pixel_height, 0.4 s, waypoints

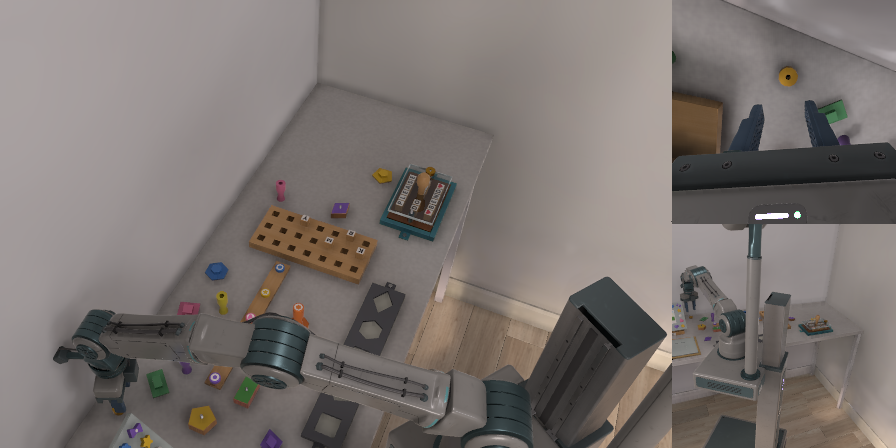R -360 1332 693, 1 100 1, -4 -1 100, 44. Base. Camera 1413, 4 75 66, 100 -5 0

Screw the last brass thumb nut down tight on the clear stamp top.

R117406017500500501500 B500500500
